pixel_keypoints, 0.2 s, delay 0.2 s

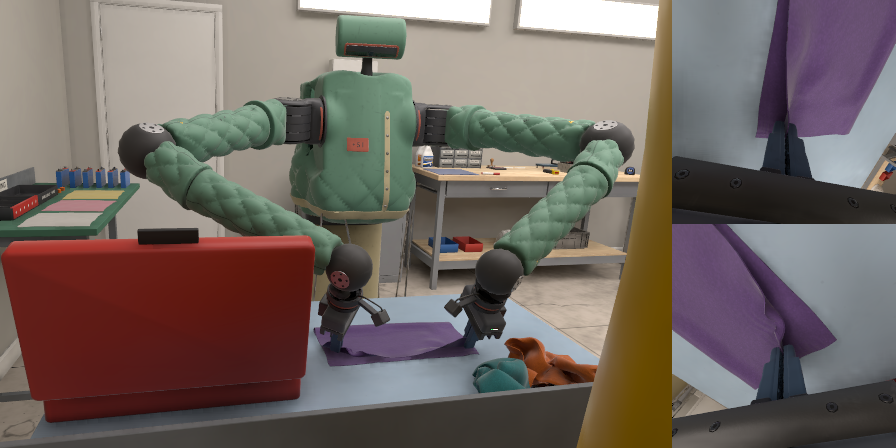R 2 251 1049, -11 82 56, -37 49 -79, 3. L 289 254 1092, -12 78 61, -17 -62 76, 2. Base. Camera 504, 4 -97 -22

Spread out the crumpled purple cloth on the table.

R507616495502674494499682499 L648616500630668498633677502 B500500500
